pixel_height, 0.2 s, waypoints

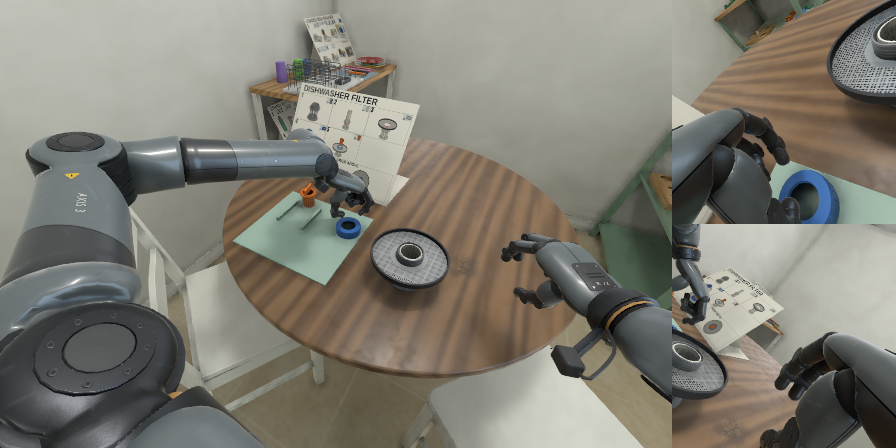R 300 364 293, -2 83 55, -4 -55 83, 41, tips 17 18 123, 26 76 124, 6 76 124, -13 40 67. L 38 459 568, 0 100 -1, -92 0 -38, 19, tips 17 -22 111, 26 -72 114, 6 -44 79, -13 -40 66. Base. Head 32 41. Camera 528, 0 66 75, 100 0 0

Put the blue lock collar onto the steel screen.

R517273164499501500501t500500500i500500500m500500500r500500500 L350213068500501500556t500529513i503470511m500455544r500500500 B500500500
